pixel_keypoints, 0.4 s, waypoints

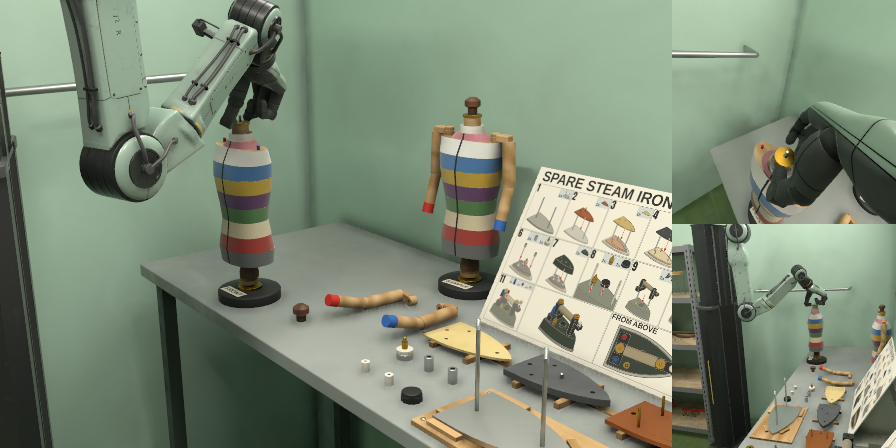R -181 -184 1619, -34 84 42, 38 -28 88, 26, tips 23 25 129, 23 87 130, 8 53 89, -14 48 79. Base. Camera 598, -2 -96 -27

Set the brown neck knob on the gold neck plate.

R422244495396336493410329497t501501500i500500500m500500500r500500500 B500500500
